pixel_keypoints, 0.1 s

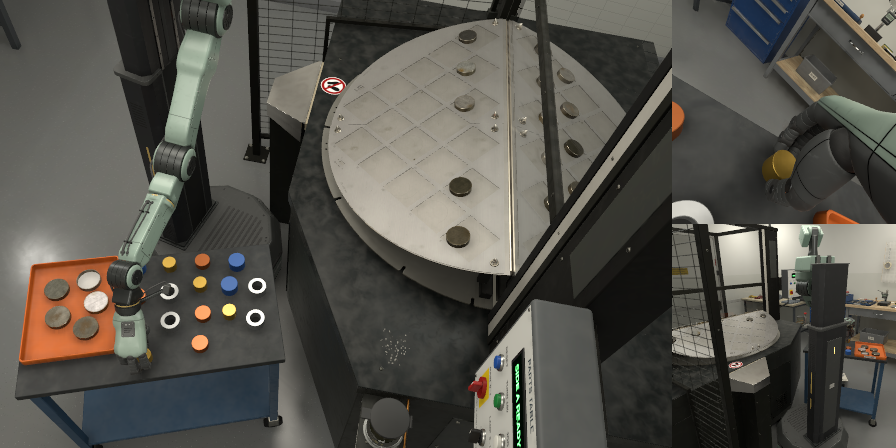R -530 363 1586, -9 58 81, 9 82 -57, 35, tips 20 27 149, 31 81 151, 8 82 150, -13 49 80. Base. Camera 2292, 9 -58 -81

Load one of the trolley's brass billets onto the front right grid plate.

R300667500310684497307705503t501513498i499491498m500494498r500500498 B500500500
